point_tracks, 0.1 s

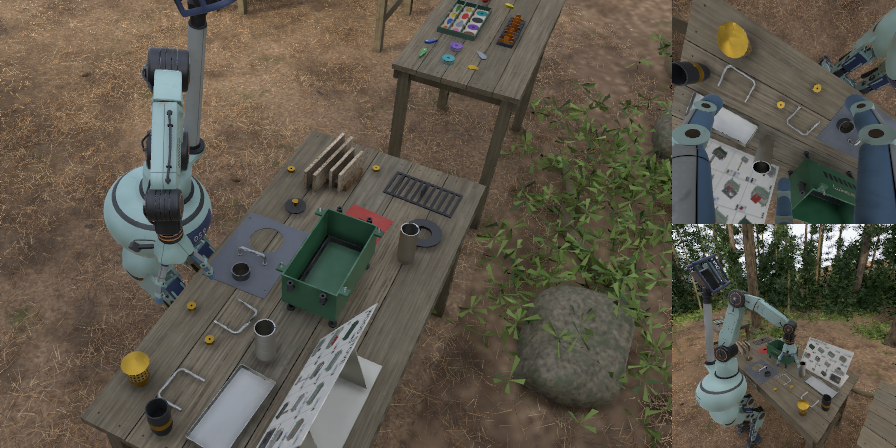R -398 132 1654, -5 70 72, 42 -64 65, 142, tips 0 -82 147, 71 41 147, -71 41 147. Base. Camera 1575, 5 -70 -71
0: (171.5, 243.1, 1.568)
1: (158.6, 297.9, 1.601)
2: (195.6, 253.8, 1.706)
3: (0.000, -0.082, 0.147)
4: (0.071, 0.041, 0.147)
5: (-0.071, 0.041, 0.147)
base: (0.000, 0.000, 0.000)

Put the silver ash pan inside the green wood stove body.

0: (173.0, 249.0, 1.582)
1: (160.2, 303.2, 1.615)
2: (196.8, 259.1, 1.720)
